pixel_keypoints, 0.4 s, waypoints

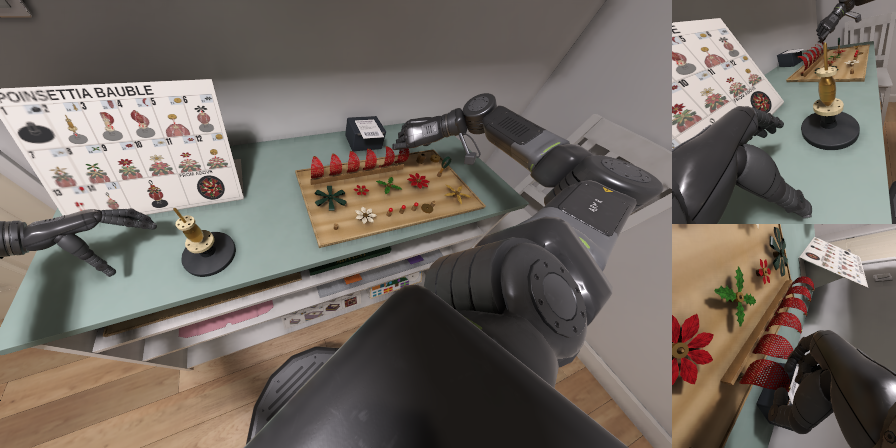R 215 -248 723, -25 -6 97, -95 20 -23, 12, tips 17 27 106, 17 65 108, 6 44 68, -10 41 61, -22 40 55. L -445 50 484, 48 53 70, -48 82 -30, 96, tips 15 12 123, 21 -106 124, 4 -106 125, -13 -107 122, -28 -104 102. Base. Head -43 49. Camera 1308, 7 -60 -80

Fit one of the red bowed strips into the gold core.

R600320348573348372567350373t500500499i500498499m500500500r500500500l501499500 L220487500 B500500500
